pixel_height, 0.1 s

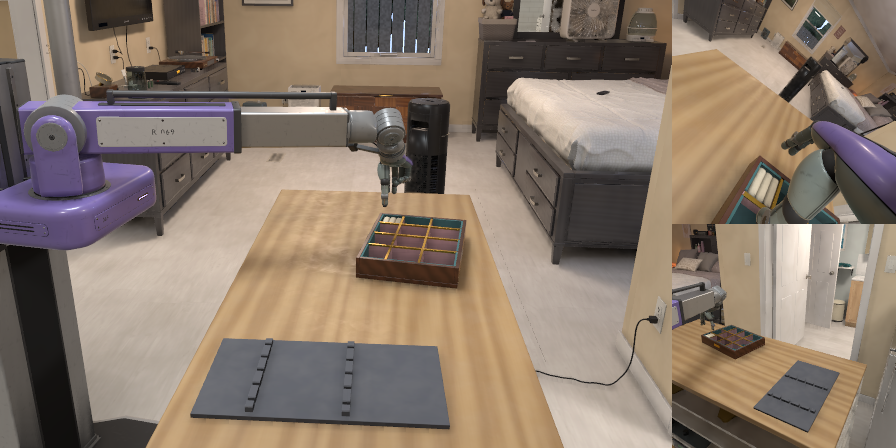R 134 501 1535, 1 100 2, 24 -2 97, 80, tips 15 0 122, 24 95 122, 6 96 123, -8 31 78, -18 32 70. Base. Camera 618, 0 35 94, 100 0 0

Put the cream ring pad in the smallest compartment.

R374180157499500501513t500490500i500509498m500509500r500500499l500500501 B500500500
